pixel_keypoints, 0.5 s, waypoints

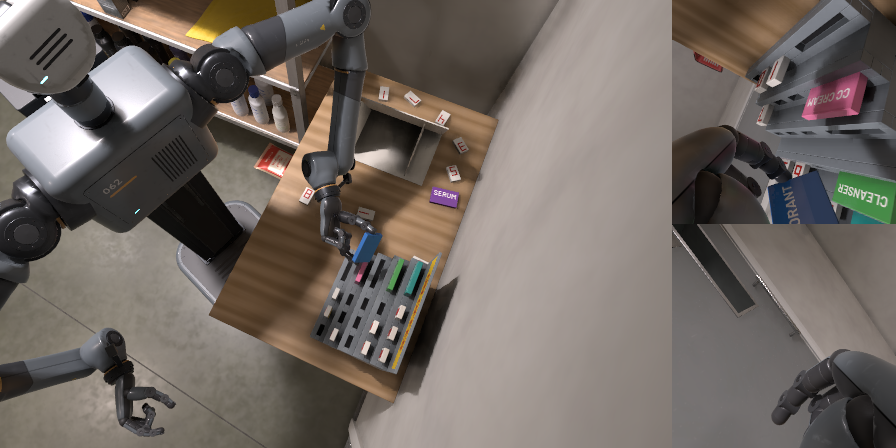R -396 443 938, 93 34 11, -26 86 -43, 23, tips 16 19 123, 26 74 125, 6 44 75, -13 40 67. L 59 52 975, 73 55 -41, 45 -83 -32, 51, tips 17 -1 124, 28 -91 126, 6 -45 64, -14 -43 56. Base. Camera 1145, 0 -31 -95

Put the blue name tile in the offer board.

R276763500333769502323803499t500500500i500500500m500500500r500500500 L485513477533535535522565503t502483501i499517500m500500500r500500500 B500500500
